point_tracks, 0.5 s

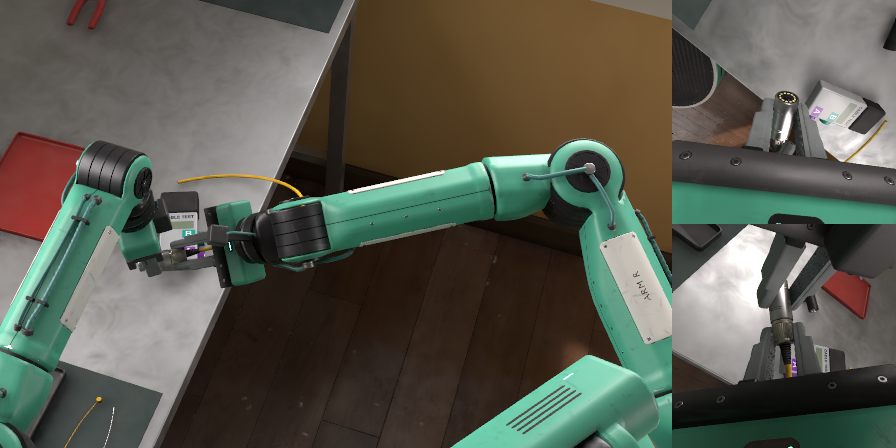R -216 43 1438, -82 17 55, -21 -98 -1, 19. L -260 50 1426, 6 53 84, -30 -80 53, 22. Camera 1345, 4 -57 -82
0: (247.7, 239.8, 1.372)
1: (185.0, 266.9, 1.438)
2: (179.1, 239.8, 1.437)
10: (129.9, 212.0, 1.325)
11: (146.6, 246.4, 1.437)
12: (152.6, 270.6, 1.416)

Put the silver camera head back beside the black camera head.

0: (239.2, 204.6, 1.387)
1: (185.7, 266.6, 1.425)
2: (178.0, 236.5, 1.453)
10: (130.3, 211.3, 1.326)
11: (148.4, 252.4, 1.432)
12: (151.3, 263.9, 1.422)
